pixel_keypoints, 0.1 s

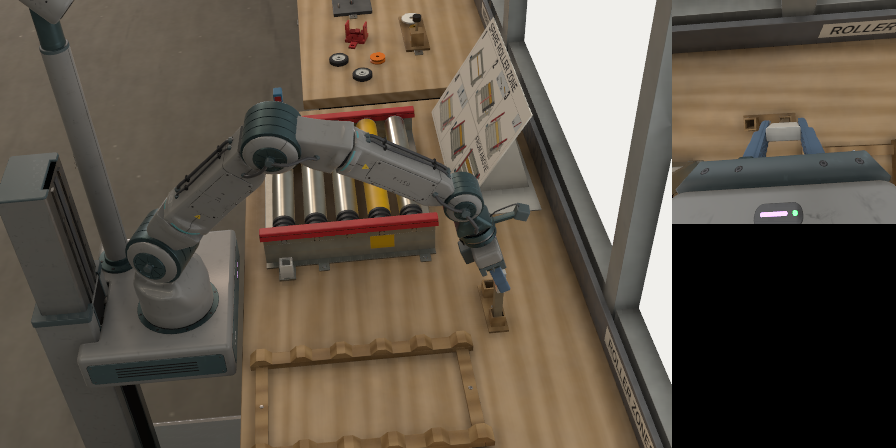R 313 101 1733, 42 66 62, 9 65 -75, 40. Base. Camera 1367, -7 -75 -66

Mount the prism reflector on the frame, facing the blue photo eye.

R642507494660555492666583497 B500500500
